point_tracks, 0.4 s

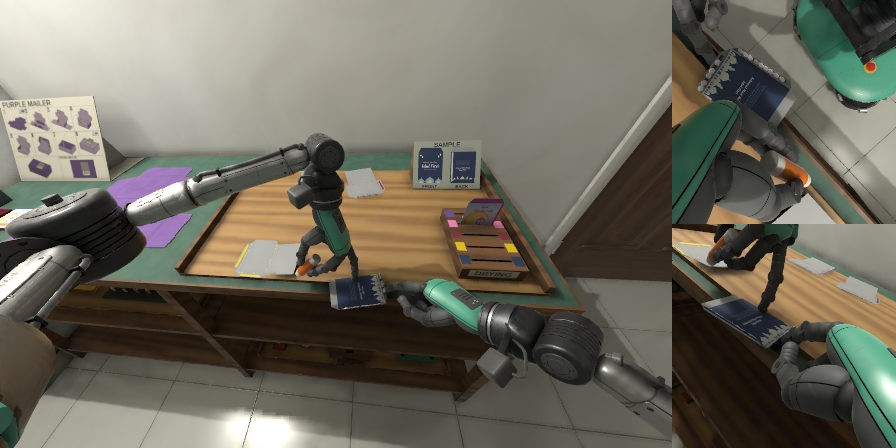R 140 176 457, -40 60 69, -38 -80 47, 0, tips 33 78 94, 28 109 122, 6 40 64, -9 37 59, -22 38 54. L -54 82 479, -58 63 53, -78 -62 -11, 12, tips 16 -32 124, 21 -59 127, 4 -58 126, -19 -141 101, -20 -37 55. Base. Head 18 29. Camera 1204, -7 -74 -67
0: (456.2, 290.6, 0.374)
1: (411.7, 321.6, 0.452)
2: (406.1, 311.3, 0.462)
3: (0.033, 0.078, 0.094)
4: (0.028, 0.109, 0.122)
5: (0.006, 0.040, 0.064)
6: (-0.009, 0.037, 0.059)
7: (-0.022, 0.038, 0.054)
10: (343.7, 227.0, 0.416)
11: (301.3, 259.6, 0.477)
12: (314.0, 269.3, 0.480)
13: (0.016, -0.032, 0.124)
14: (0.021, -0.059, 0.127)
15: (0.004, -0.058, 0.126)
16: (-0.019, -0.141, 0.101)
17: (-0.020, -0.037, 0.055)
base: (0.000, 0.000, 0.000)
head: (0.315, 0.511)

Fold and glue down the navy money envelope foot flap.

0: (449.2, 290.7, 0.373)
1: (405.8, 321.8, 0.451)
2: (400.3, 311.4, 0.461)
3: (0.033, 0.078, 0.095)
4: (0.030, 0.111, 0.121)
7: (-0.021, 0.038, 0.054)
10: (344.5, 229.2, 0.420)
11: (303.1, 262.4, 0.480)
12: (310.9, 268.6, 0.483)
13: (0.017, -0.043, 0.121)
14: (0.021, -0.051, 0.124)
15: (0.004, -0.053, 0.123)
16: (-0.022, -0.138, 0.103)
